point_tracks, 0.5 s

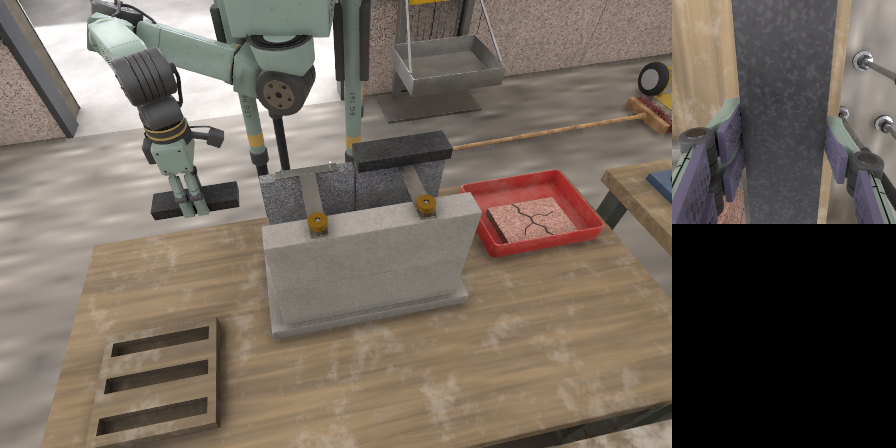R -269 -52 774, 4 66 75, -19 -73 66, 51. Base. Camera 711, -4 -66 -75
0: (173.2, 145.2, 0.684)
1: (193.6, 208.9, 0.751)
2: (195.2, 183.2, 0.797)
base: (0.000, 0.000, 0.000)

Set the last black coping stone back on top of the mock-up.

0: (161.7, 81.4, 0.591)
1: (186.2, 158.8, 0.660)
2: (188.2, 136.4, 0.701)
